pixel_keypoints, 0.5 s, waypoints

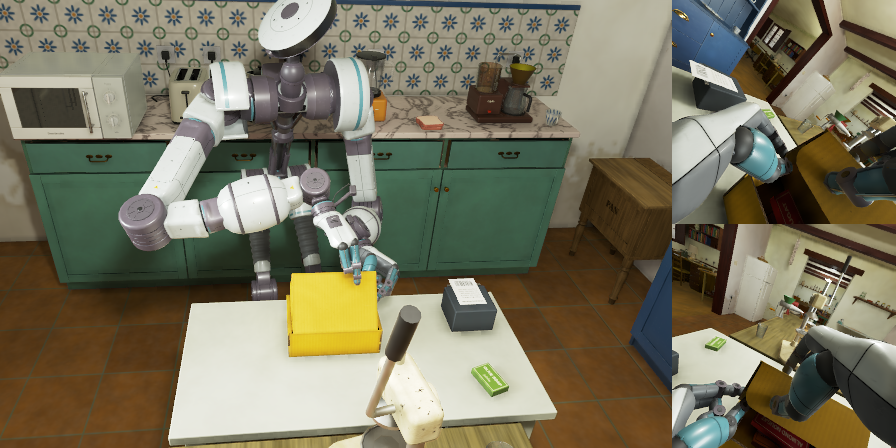R 44 129 1387, 24 93 28, 23 23 -95, 26, tips 23 25 153, 22 89 155, 9 55 93. L 103 191 1443, -27 71 -65, -96 -17 21, 0, tips 21 -47 154, 25 -67 154, 9 -56 78. Base. Camera 1034, 4 -85 -53

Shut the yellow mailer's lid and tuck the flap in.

R505511503514572498517578503t499504499i501496499m500500495 L546554500534603501541606501t500506500i500494500m500500501 B500500500
